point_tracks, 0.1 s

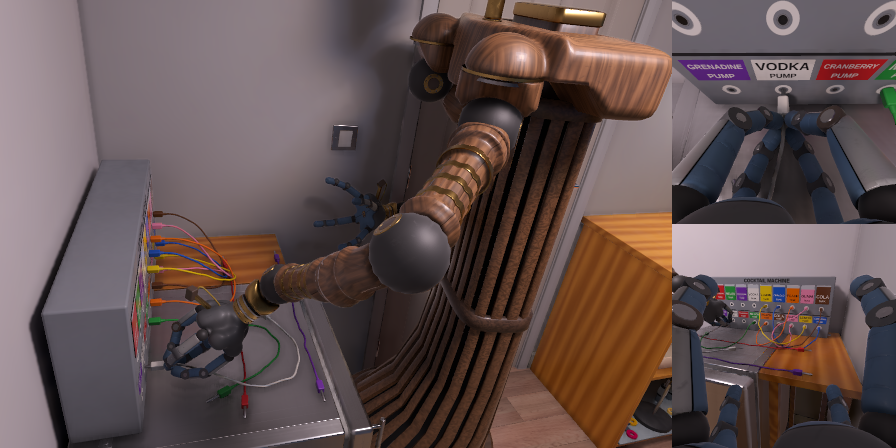R 1 -33 1509, -82 1 -57, -54 31 78, 195, tips 0 -110 179, 109 0 179, 0 109 179, -109 0 179. L -341 293 1018, -80 60 7, -57 -79 22, 11, tips 0 15 178, 14 -1 177, 0 -16 178, -14 0 178. Base. Camera 810, 10 -89 -45
0: (365.5, 212.5, 1.578)
1: (355.3, 200.7, 1.425)
2: (317.7, 222.9, 1.593)
3: (0.000, -0.110, 0.179)
4: (0.109, 0.000, 0.179)
5: (0.000, 0.109, 0.179)
6: (-0.109, 0.000, 0.179)
10: (217.9, 328.5, 1.009)
11: (169.9, 355.2, 1.021)
12: (177.2, 367.8, 1.014)
13: (0.000, 0.015, 0.178)
14: (0.014, -0.001, 0.177)
15: (0.000, -0.016, 0.178)
16: (-0.014, 0.000, 0.178)
base: (0.000, 0.000, 0.000)

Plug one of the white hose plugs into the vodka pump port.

0: (365.6, 212.6, 1.578)
1: (355.4, 200.6, 1.425)
2: (317.8, 222.9, 1.593)
10: (212.9, 329.1, 1.006)
11: (165.1, 356.4, 1.018)
12: (171.8, 368.1, 1.011)
13: (0.000, 0.015, 0.179)
14: (0.013, 0.000, 0.177)
15: (0.000, -0.014, 0.178)
16: (-0.012, 0.000, 0.178)
